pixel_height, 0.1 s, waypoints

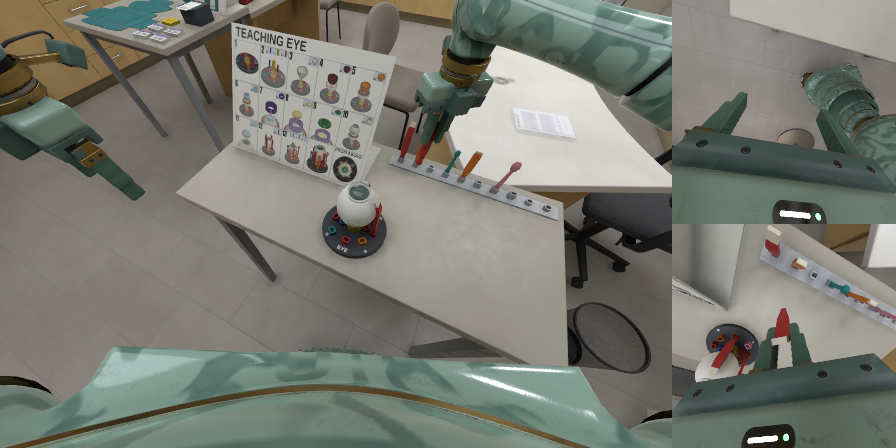R 204 312 406, 0 100 1, 98 0 19, 17. L -348 259 238, 0 100 -1, 89 -1 -45, 96. Base. Camera 479, 0 86 52, 100 0 0

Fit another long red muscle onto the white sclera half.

R423137165500472500483 L108178221500499500500 B500500500
